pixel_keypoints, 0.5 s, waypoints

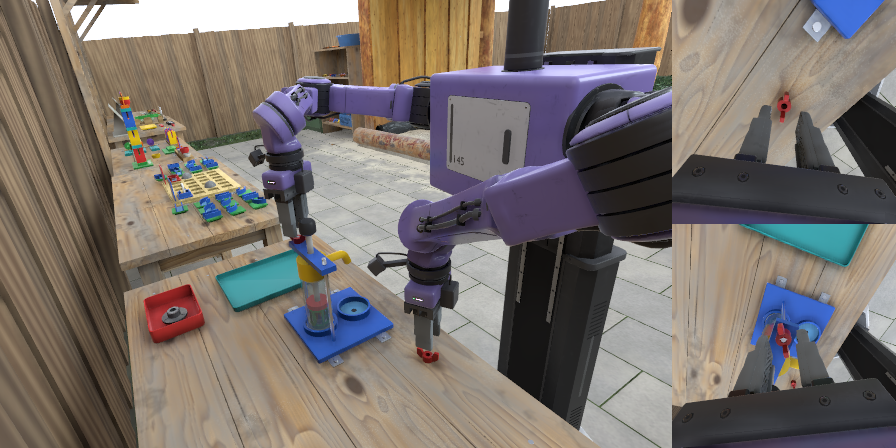R -80 5 757, 10 91 41, 50 -40 77, 30. L 162 195 673, 9 91 41, 52 -40 76, 30. Base. Camera 525, -10 -91 -41

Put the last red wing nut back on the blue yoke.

R451429511454523510467507511 L591577500
